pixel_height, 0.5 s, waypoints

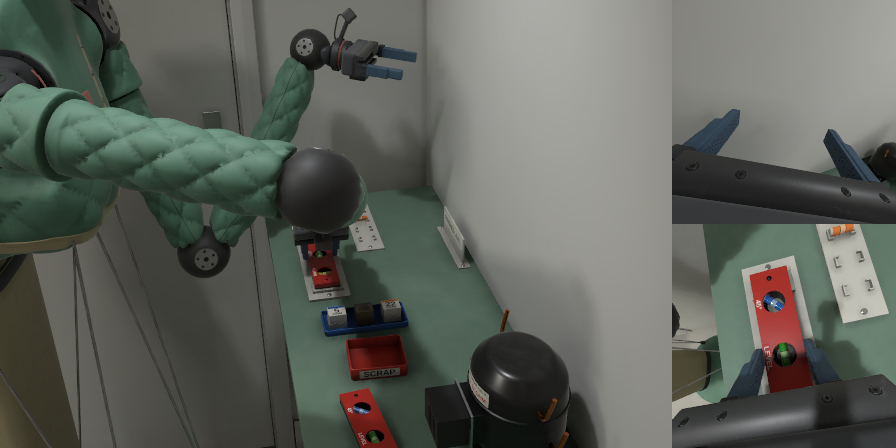R -81 956 1589, -7 87 48, 99 0 15, 51. L 112 611 1755, 94 11 -31, -31 -3 -95, 110. Camera 986, -2 49 87, 100 5 0

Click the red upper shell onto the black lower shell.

R319252026499500500489 L404065374500500500500
